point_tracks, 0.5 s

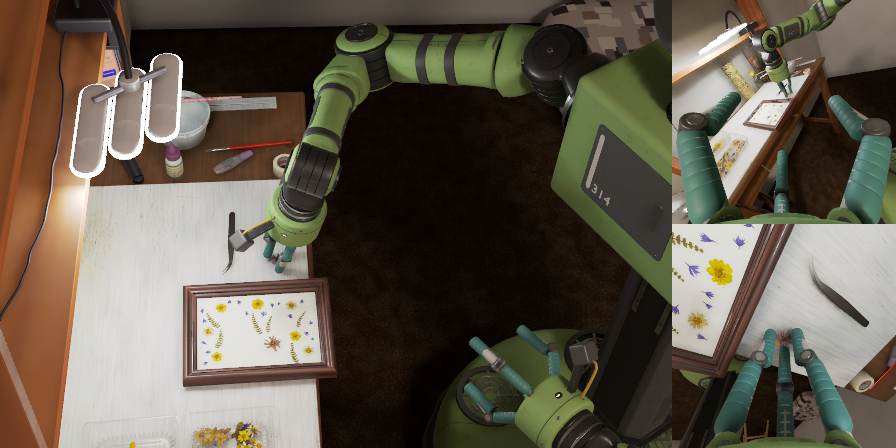R -87 49 1651, -24 54 81, -89 -45 3, 22. L 191 162 1365, -62 -58 53, 79 -47 40, 102. Camera 1346, 2 -63 -78
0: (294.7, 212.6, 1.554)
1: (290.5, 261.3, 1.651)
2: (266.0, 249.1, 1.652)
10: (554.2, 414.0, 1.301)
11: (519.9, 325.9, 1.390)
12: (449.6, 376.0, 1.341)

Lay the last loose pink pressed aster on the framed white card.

0: (299.2, 216.4, 1.557)
1: (282.4, 259.1, 1.655)
2: (261.1, 246.0, 1.651)
10: (553.7, 414.1, 1.301)
11: (519.5, 326.0, 1.390)
12: (449.2, 376.1, 1.341)
